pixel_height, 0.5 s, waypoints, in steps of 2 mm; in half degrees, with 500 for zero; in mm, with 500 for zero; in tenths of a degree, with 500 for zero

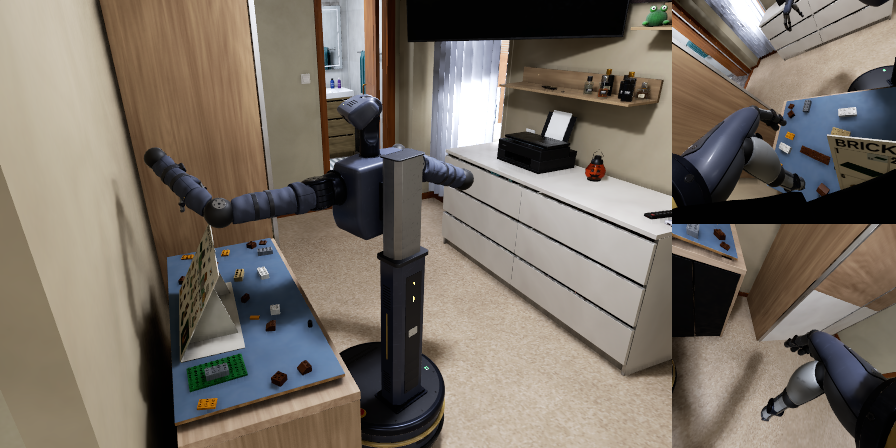R 151 746 2066, 0 100 0, -93 0 37, 96, tips 15 -12 123, 21 106 124, 4 106 125, -13 107 122, -28 104 102. L -543 580 1562, 0 100 0, -56 0 -83, 88, tips 15 5 124, 24 -98 126, 6 -98 125, -10 -40 66, -21 -39 59. Base. Camera 1681, -2 40 92, 100 5 0

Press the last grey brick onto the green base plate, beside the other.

R374191467500501499500t500500500i500500500r500500500 L193203550500500500501t500500500i500500500m500500500r500499499l500500500 B501500489
